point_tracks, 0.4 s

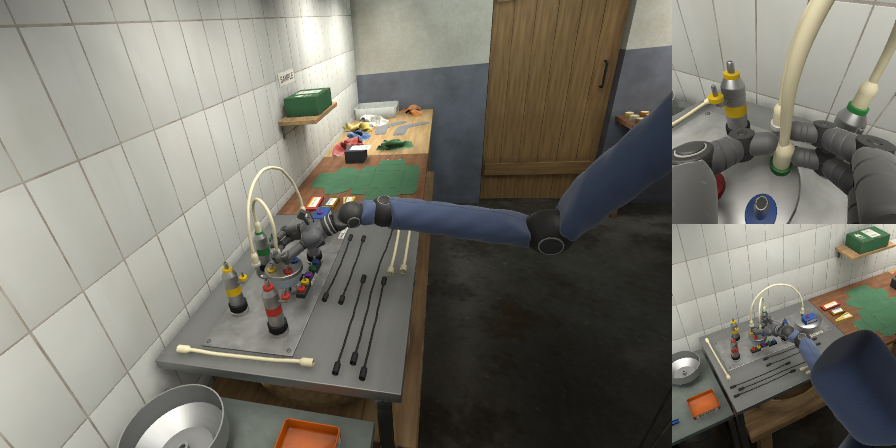R -189 84 1106, -89 42 19, -7 -52 85, 9, tips 0 -17 157, 15 11 157, -15 18 159. Base. Camera 701, -12 -88 -47
0: (306.9, 234.5, 1.084)
1: (271.4, 254.0, 1.094)
2: (272.2, 248.4, 1.118)
3: (0.000, -0.017, 0.157)
4: (0.015, 0.011, 0.157)
5: (-0.015, 0.018, 0.159)
base: (0.000, 0.000, 0.000)

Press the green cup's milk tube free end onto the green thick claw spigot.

0: (306.9, 233.6, 1.084)
1: (271.5, 252.1, 1.097)
2: (272.0, 248.2, 1.115)
3: (0.000, 0.000, 0.148)
4: (0.015, 0.002, 0.153)
5: (-0.015, 0.002, 0.152)
